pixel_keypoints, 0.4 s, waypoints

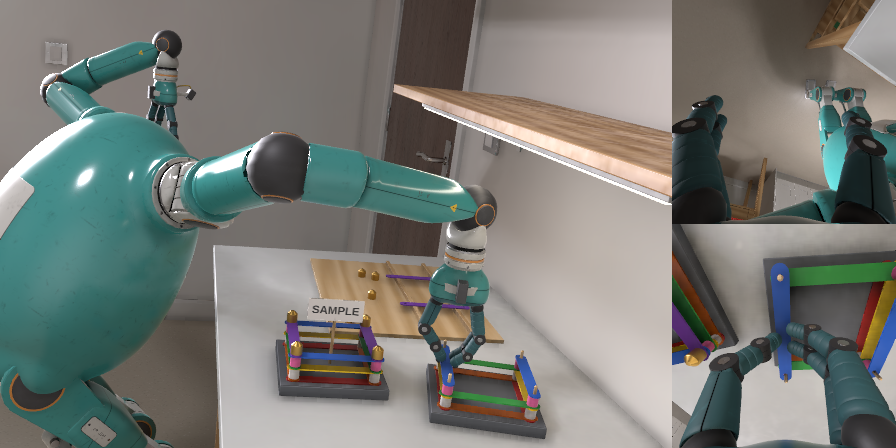R 176 203 1134, -11 96 26, 99 13 -6, 5, tips 0 -11 145, 12 11 146, -12 11 146. L -440 -215 1842, -11 96 24, 57 26 -78, 126, tips 0 75 145, 12 -74 147, -12 -74 147. Base. Camera 537, 11 -96 -25

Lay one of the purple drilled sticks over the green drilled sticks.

R622580500602686499620690499t500497500i500501500m500501500 L329302499338380500316366500 B500500500
